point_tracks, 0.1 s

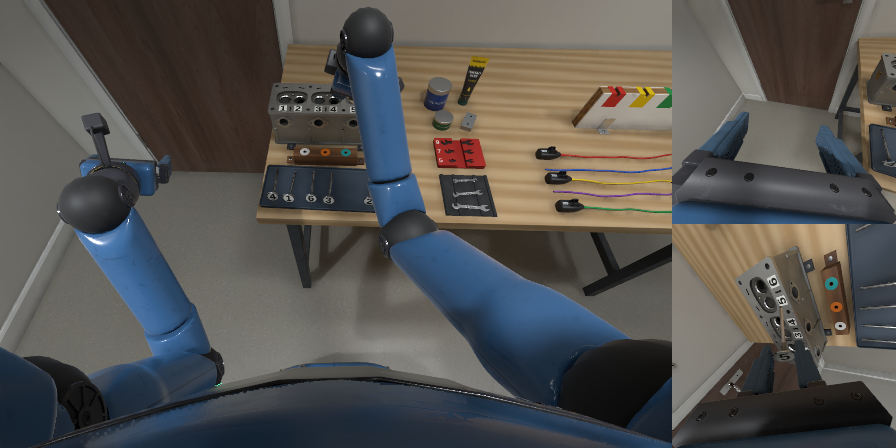R 13 -303 694, -15 -11 98, -27 96 6, 30. L -379 -117 602, -31 -41 86, 94 0 34, 94. Camera 671, 0 -51 -86
0: (351.8, 62.9, 0.576)
1: (343.9, 72.7, 0.693)
2: (337.6, 95.5, 0.696)
10: (117.7, 179.8, 0.499)
11: (168.7, 163.0, 0.622)
12: (99.2, 159.1, 0.583)

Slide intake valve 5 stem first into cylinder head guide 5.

0: (358.9, 43.5, 0.583)
1: (347.8, 65.7, 0.701)
2: (342.9, 73.2, 0.700)
10: (117.7, 179.8, 0.499)
11: (168.8, 163.0, 0.622)
12: (99.2, 159.1, 0.583)
